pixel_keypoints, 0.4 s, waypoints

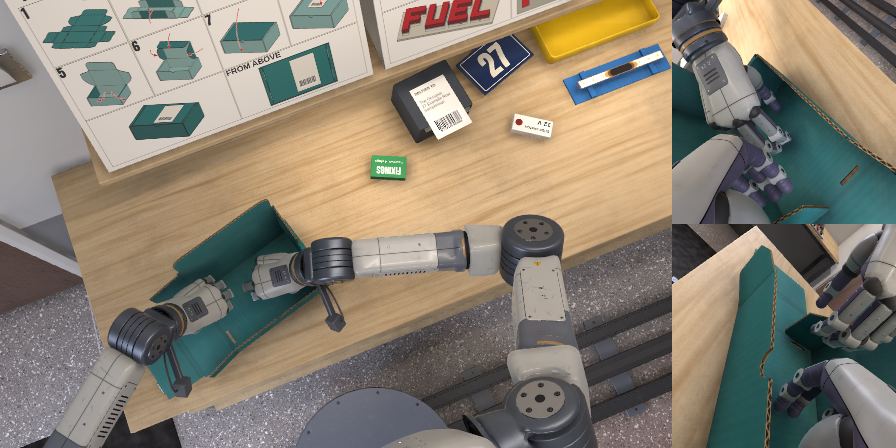R -113 115 1326, -5 8 100, -97 24 -7, 50, tips 15 13 124, 24 76 125, 6 80 125, -10 40 66, -21 39 59. L -237 163 1265, -18 14 97, -86 46 -23, 35, tips 15 -21 124, 19 -72 125, 5 -71 125, -13 -72 121, -27 -74 109. Base. Camera 1332, -1 -24 -97

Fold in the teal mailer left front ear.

R438590513460582511423596513t501505500i501517500m500500500r500500500l500500500 L351661467338673469369648471i502500500m500499500r500500501l500500500 B500500500
